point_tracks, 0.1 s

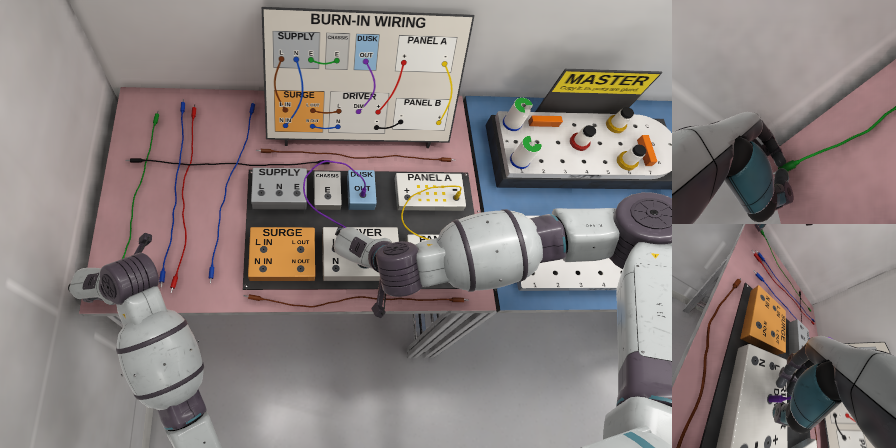R 62 56 1208, 23 3 97, -86 -46 21, 24, tips 21 36 153, 34 80 154, 9 81 155. L -530 166 1189, -8 42 91, 99 10 4, 0, tips 24 -44 132, 27 -69 135, 9 -55 78. Base. Camera 1201, 7 -41 -91
0: (351.1, 247.8, 1.091)
1: (369.3, 251.1, 1.203)
2: (352.9, 242.3, 1.213)
3: (0.021, 0.036, 0.153)
4: (0.034, 0.080, 0.154)
5: (0.009, 0.081, 0.155)
10: (89.5, 277.9, 1.080)
11: (112.2, 294.7, 1.189)
12: (103.5, 293.9, 1.188)
13: (0.024, -0.044, 0.132)
14: (0.027, -0.069, 0.135)
15: (0.009, -0.055, 0.078)
base: (0.000, 0.000, 0.000)

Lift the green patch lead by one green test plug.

0: (346.7, 246.3, 1.041)
1: (366.4, 250.2, 1.153)
2: (349.4, 240.4, 1.163)
3: (0.021, 0.035, 0.153)
10: (81.2, 268.8, 1.032)
11: (105.6, 284.7, 1.143)
12: (96.7, 283.3, 1.143)
13: (0.025, -0.054, 0.128)
14: (0.029, -0.059, 0.129)
